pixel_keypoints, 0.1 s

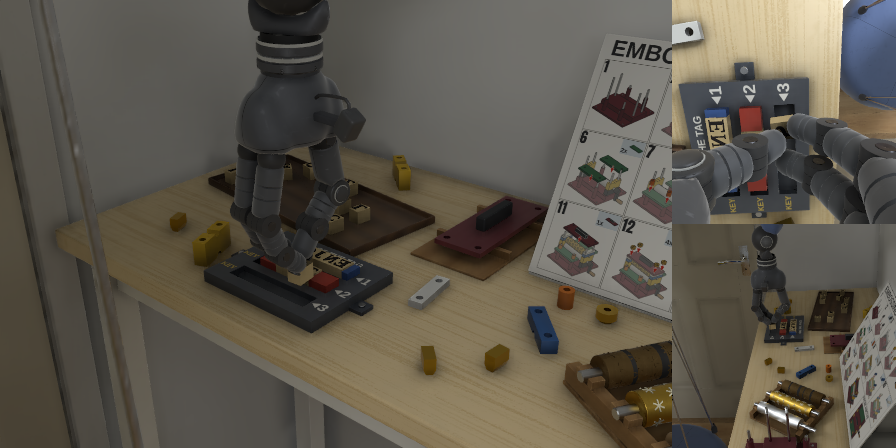R -41 21 778, 0 91 42, -74 29 -61, 0, tips 0 -10 175, 15 12 179, -15 4 176. Base. Camera 423, -2 -90 -43

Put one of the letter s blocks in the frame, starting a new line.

R459366502468532502451541503t500508496i500490496m500498499 B500500500
